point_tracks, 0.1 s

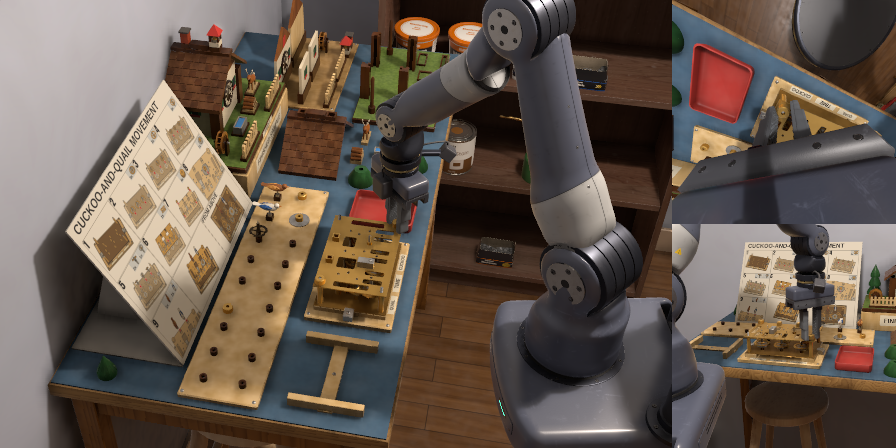R 109 -5 1651, 0 75 66, 51 56 -65, 21. Camera 1160, 0 -76 -65
0: (399.0, 166.4, 1.572)
1: (390.0, 213.8, 1.664)
2: (402.7, 226.7, 1.638)

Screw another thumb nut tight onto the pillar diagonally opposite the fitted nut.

0: (399.3, 166.6, 1.573)
1: (386.2, 216.8, 1.659)
2: (406.9, 224.0, 1.644)
